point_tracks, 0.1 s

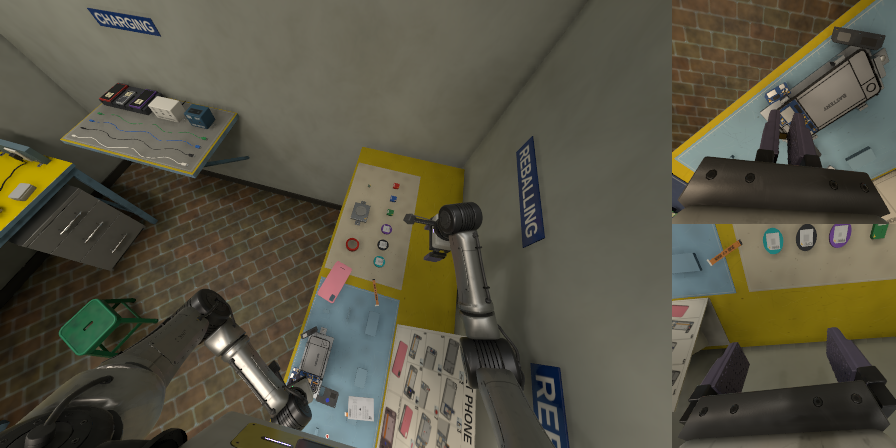R 300 59 705, -1 43 90, 19 -89 42, 94. L -125 501 704, -11 23 97, 90 -40 19, 13. Base. Camera 1799, 0 -44 -90
0: (448.2, 225.8, 0.597)
1: (430.3, 259.0, 0.681)
2: (430.6, 225.6, 0.729)
10: (292.3, 403.8, 0.587)
11: (300.2, 379.7, 0.707)
12: (290.3, 385.4, 0.700)
base: (0.000, 0.000, 0.000)

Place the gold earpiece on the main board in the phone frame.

0: (448.2, 226.0, 0.597)
1: (430.3, 259.1, 0.681)
2: (430.6, 225.7, 0.729)
10: (291.8, 423.4, 0.572)
11: (302.0, 390.9, 0.692)
12: (291.8, 393.2, 0.690)
